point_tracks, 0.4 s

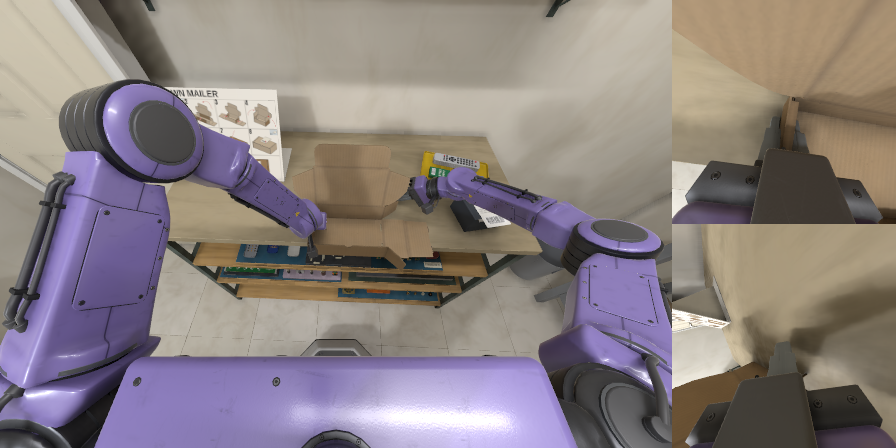R 202 -95 793, -74 9 67, 61 53 59, 0. L -72 -6 745, 2 3 100, 100 3 -2, 14. Base. Head 0 57. Camera 1495, 0 -54 -84
0: (427.8, 189.0, 0.713)
1: (391.7, 194.0, 0.787)
2: (394.3, 197.4, 0.799)
10: (307.6, 219.4, 0.625)
11: (318.0, 221.4, 0.744)
12: (307.7, 221.0, 0.745)
base: (0.000, 0.000, 0.000)
head: (0.000, 1.001)

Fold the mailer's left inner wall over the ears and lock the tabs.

0: (424.7, 189.2, 0.716)
1: (388.9, 194.4, 0.789)
2: (391.6, 197.9, 0.801)
10: (308.1, 222.4, 0.637)
11: (318.0, 223.1, 0.756)
12: (308.4, 222.8, 0.757)
head: (0.002, 0.999)
